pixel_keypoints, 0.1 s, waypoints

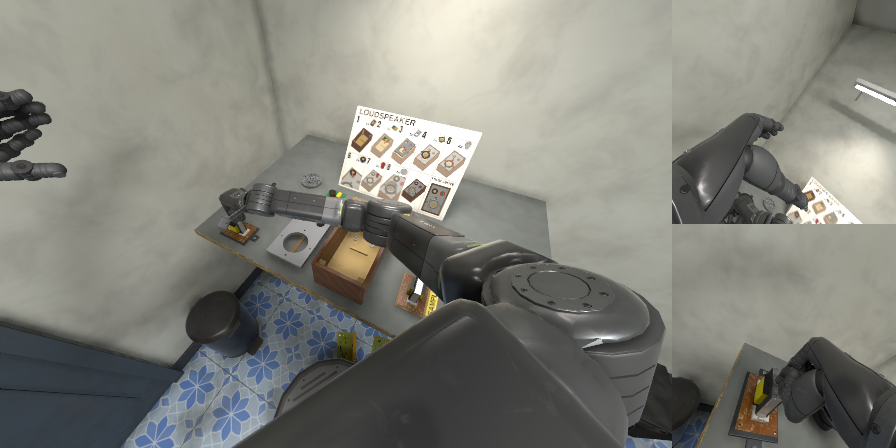R -330 -24 717, -33 49 80, -74 -67 10, 0, tips 21 44 81, 17 48 124, 6 43 75, -10 40 66, -22 39 60. L -356 -106 266, 77 -44 46, 58 79 -21, 96, tips 15 12 123, 21 -106 124, 4 -106 125, -13 -107 122, -28 -104 102. Base. Head -29 50. Camera 614, 0 -64 -77

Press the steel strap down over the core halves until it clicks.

R398461525402496520397491521t500500501i500501500m500500500r500500500l499500500 L091415503216419502188316503 B500499500 E497499
